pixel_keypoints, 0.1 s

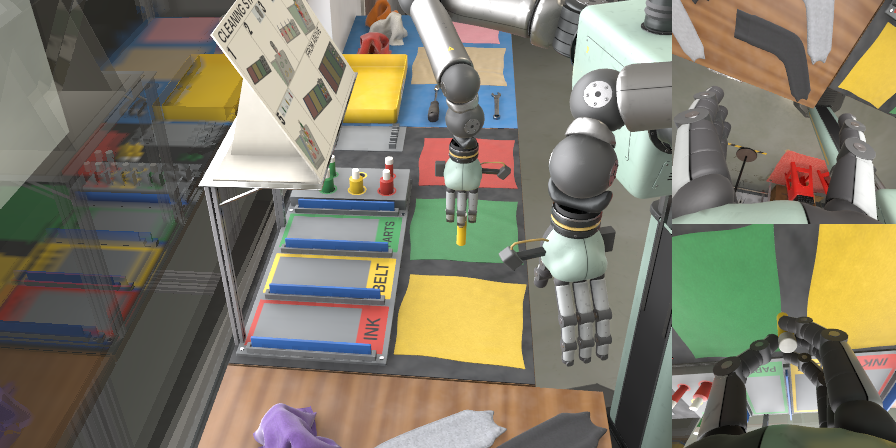R 271 -19 1659, 6 82 57, -16 58 -80, 15, tips 0 -14 144, 23 3 145, 0 19 147, -23 5 145. L 306 120 1040, 7 81 58, -17 -57 81, 126, tips 0 76 145, 23 -74 147, 0 -74 147, -23 -74 147. Base. Camera 1097, -7 -81 -58

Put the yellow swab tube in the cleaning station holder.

R615396520615463516614470523t500506498i500500500m500492498r500500500 L733525501703579501747686501 B500500500
